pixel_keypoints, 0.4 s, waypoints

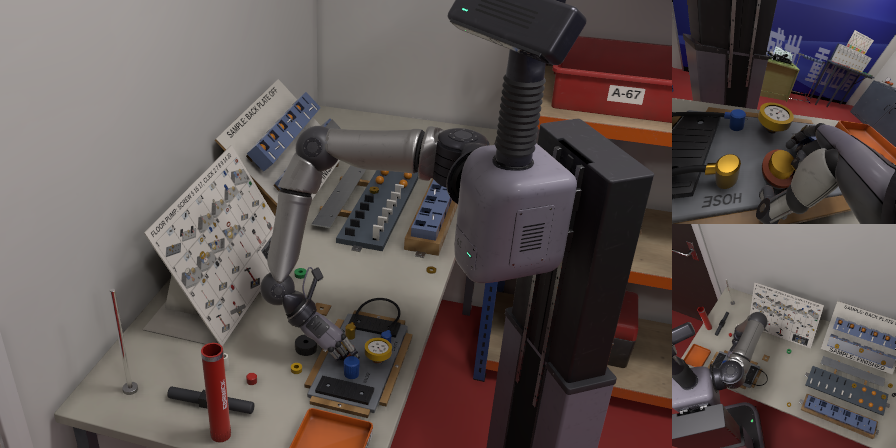R 19 264 1657, 40 59 70, 60 40 -69, 37, tips 13 6 95, 13 76 97, 6 35 60, -8 34 55. Base. Camera 1126, 0 -85 -53

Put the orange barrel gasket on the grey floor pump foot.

R475616489495653486507673486t500500500i500497499m500502504r500500500 B500500500
